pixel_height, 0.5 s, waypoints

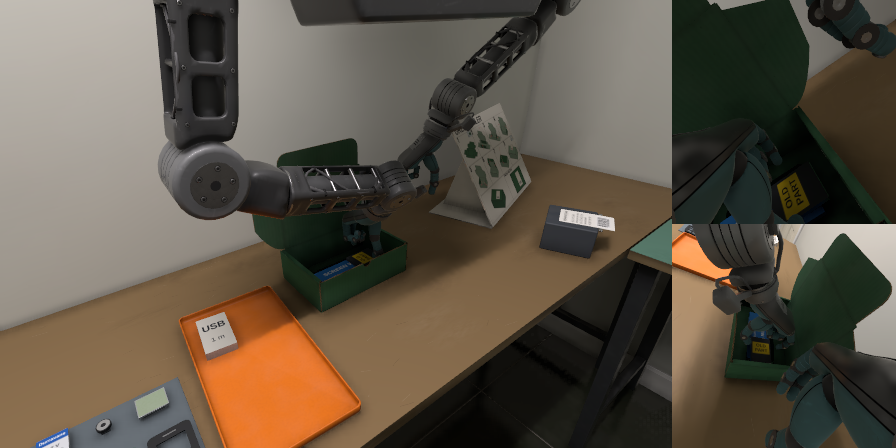R 187 355 834, 18 98 1, -98 18 -10, 42, tips 14 18 124, 23 75 125, 7 75 125, -10 40 66. L 48 461 756, 1 100 1, 59 0 -81, 41, tips 15 -8 118, 15 -85 119, 6 -43 73, -10 -41 64. Base. Camera 513, -2 46 89, 100 4 0

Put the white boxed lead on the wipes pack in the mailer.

R419192157500500500501t500500500i500500500m500500500r500500500 L350230116499496501502t500502503i500498503m500500500r500501501 B500500500
